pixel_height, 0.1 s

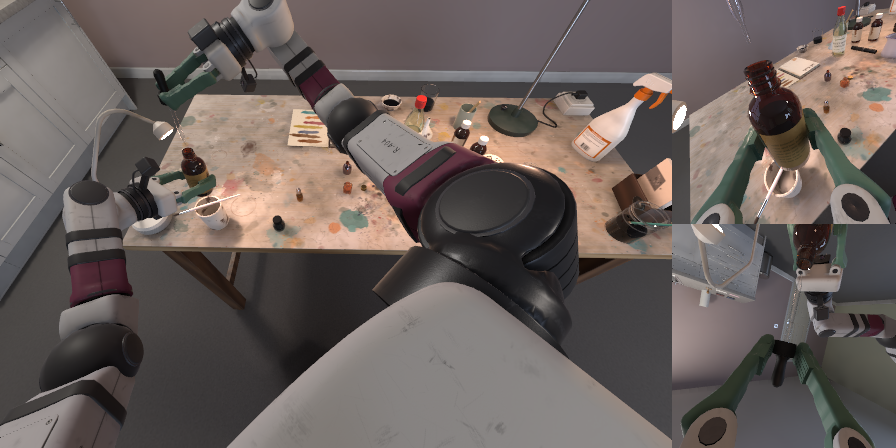R -279 269 430, -81 36 -47, 49 -3 -87, 26. L -305 455 408, 47 37 80, 85 3 -52, 43. Camera 674, 0 85 53, 100 0 0

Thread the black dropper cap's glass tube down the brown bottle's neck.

R171095399500500500487 L198176219500500500490
